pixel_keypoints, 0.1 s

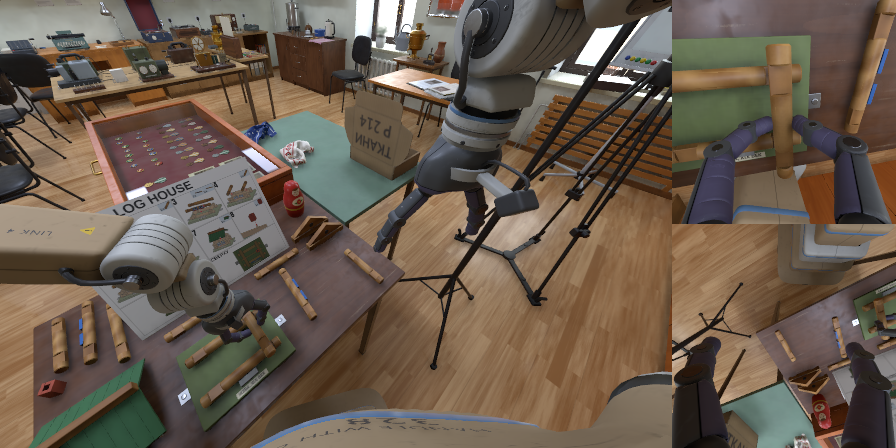R 135 17 336, 0 70 72, -98 16 -15, 126, tips 0 -74 146, 0 74 147. L -183 229 515, 13 60 79, 73 -60 33, 16, tips 0 15 145, 0 -17 146. Base. Head -13 46. Camera 593, 0 -69 -72

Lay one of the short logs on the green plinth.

R622407501 L393628507422647501415657511t500488495i500518492 B500500500
